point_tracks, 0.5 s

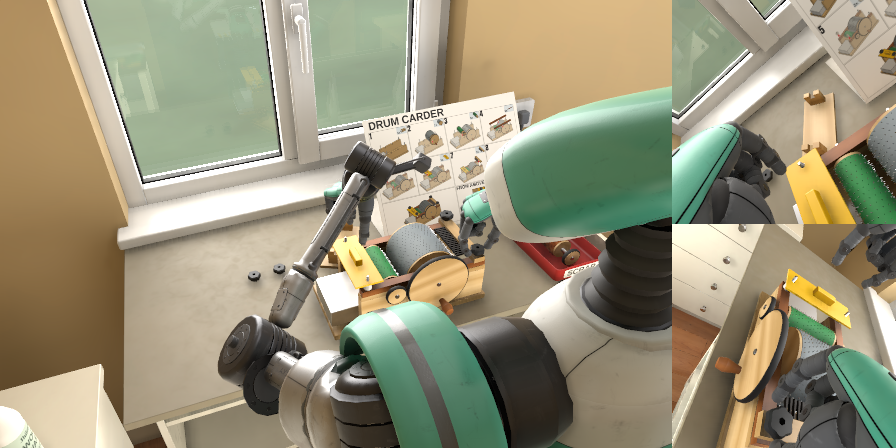R 287 46 1038, 6 80 60, -100 9 -1, 16, tips 7 27 124, 24 71 125, 7 45 70, -9 41 63, -21 40 56. L 39 8 1001, 3 82 58, 32 54 -78, 35, tips 15 -12 124, 15 -81 125, 7 -43 74, -10 -41 66, -21 -39 60. Base. Camera 1655, -5 -80 -59
0: (484.6, 196.5, 0.966)
1: (486.9, 245.2, 1.038)
2: (469.1, 246.8, 1.038)
3: (0.007, 0.027, 0.124)
4: (0.024, 0.071, 0.125)
5: (0.007, 0.045, 0.070)
6: (-0.009, 0.041, 0.063)
7: (-0.021, 0.040, 0.056)
10: (354.7, 173.0, 0.931)
11: (360.3, 234.9, 0.979)
12: (350.3, 219.5, 1.022)
13: (0.015, -0.012, 0.124)
14: (0.015, -0.081, 0.125)
15: (0.007, -0.043, 0.074)
16: (-0.010, -0.041, 0.066)
17: (-0.021, -0.039, 0.060)
base: (0.000, 0.000, 0.000)

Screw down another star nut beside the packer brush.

0: (484.6, 196.4, 0.966)
1: (483.0, 245.5, 1.038)
2: (473.1, 246.4, 1.038)
3: (0.007, 0.043, 0.123)
4: (0.026, 0.054, 0.123)
5: (0.007, 0.045, 0.069)
10: (354.7, 173.0, 0.931)
11: (360.3, 235.0, 0.979)
12: (350.3, 219.4, 1.022)
13: (0.015, -0.013, 0.124)
14: (0.015, -0.080, 0.125)
